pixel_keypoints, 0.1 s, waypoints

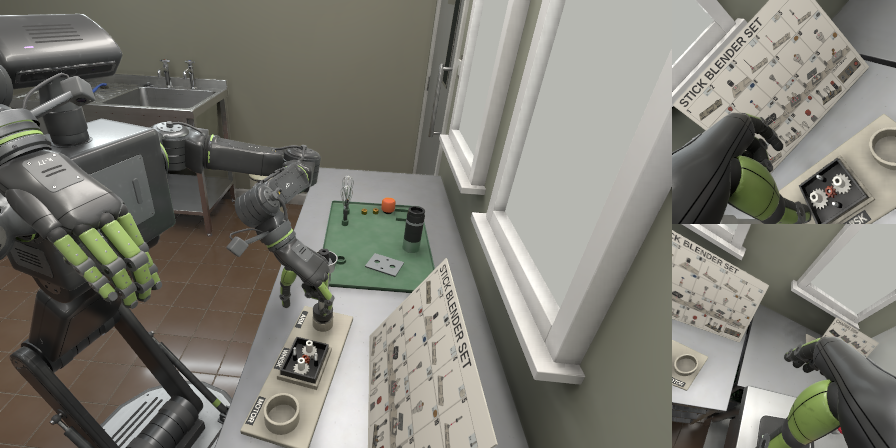R -256 51 444, -4 86 51, 92 23 -32, 96, tips 15 -12 123, 21 106 124, 4 106 125, -13 107 122, -28 104 102. L -60 165 782, -3 88 48, -93 -20 30, 45, tips 15 -4 126, 15 -85 119, 6 -43 74, -10 -40 66, -22 -39 60. Base. Camera 721, 3 -86 -51

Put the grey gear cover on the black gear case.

R243417502238546501313586501 L472524500459596498486607502t500501499i500507488m500500500r500501499l500499499 B500500500
